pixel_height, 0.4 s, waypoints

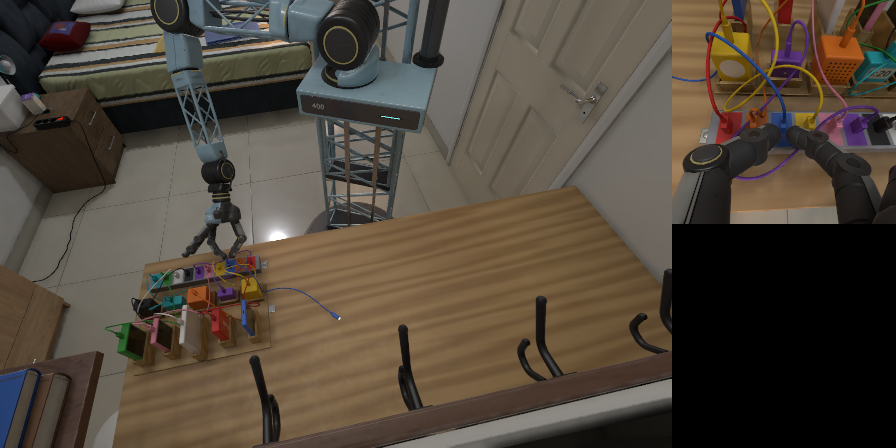R -414 939 563, 5 65 -76, -99 -6 -12, 4, tips 0 -16 174, 30 127 155, 0 12 177, -30 126 155. Camera 1016, -3 81 58, 100 4 0

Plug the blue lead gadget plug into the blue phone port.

R222239132500500500504t500499501i500498502m500503501r500499501
